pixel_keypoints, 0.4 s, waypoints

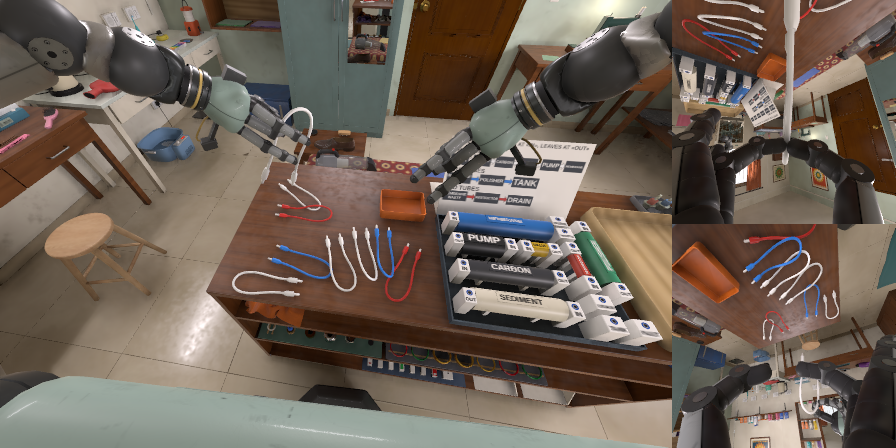R 191 -118 477, -56 30 77, -50 62 -60, 24, tips 0 -22 129, 23 101 131, 0 20 131, -23 101 131. L -106 -197 495, 69 6 72, -43 -77 47, 0, tips 0 12 130, 23 -77 145, 0 -5 132, -23 -78 145. Base. Head 6 50. Camera 1475, 0 -63 -77

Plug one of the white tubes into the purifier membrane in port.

R639348508582396510574414503t500500500i500502498m500500500r500502498 L389304477457324431460335418t500490494i500499500m500514491r500500500 B500500500
